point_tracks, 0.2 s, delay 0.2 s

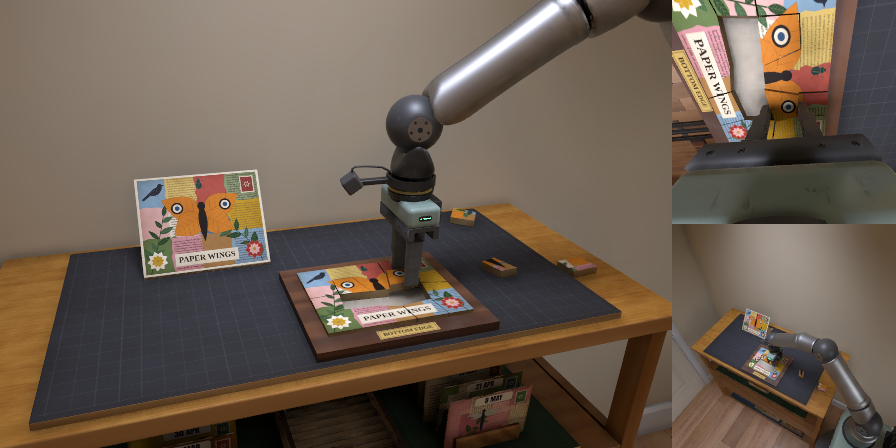R 104 69 854, -1 92 39, -28 -38 88, 39. Base. Camera 449, 1 -92 -40
0: (408.7, 194.2, 0.807)
1: (411.6, 278.0, 0.828)
2: (396.4, 260.2, 0.880)
base: (0.000, 0.000, 0.000)

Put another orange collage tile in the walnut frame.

0: (408.5, 196.0, 0.808)
1: (413.2, 282.0, 0.823)
2: (394.6, 259.6, 0.888)
